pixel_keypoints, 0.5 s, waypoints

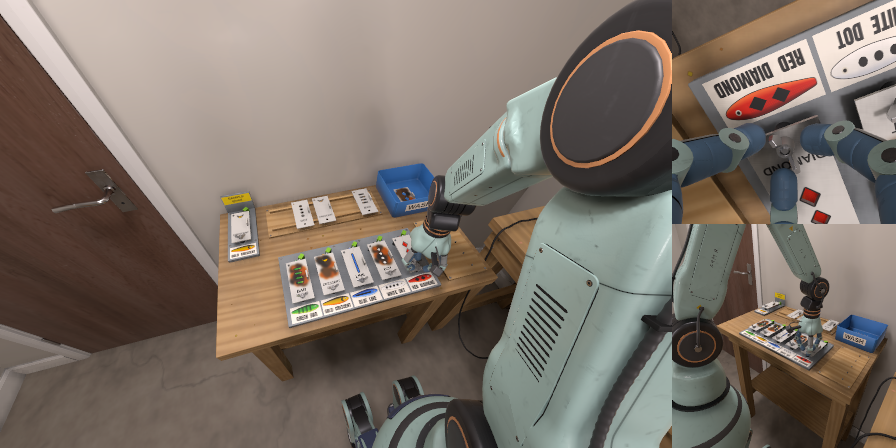R 225 107 675, 0 65 76, -80 -46 39, 26, tips 0 -22 147, 18 10 146, -18 10 146. Base. Head -16 50. Camera 621, 0 -64 -77

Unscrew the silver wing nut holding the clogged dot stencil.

R596512483592562482574546489t500499500i502501500m499501500 B500500500 E499499
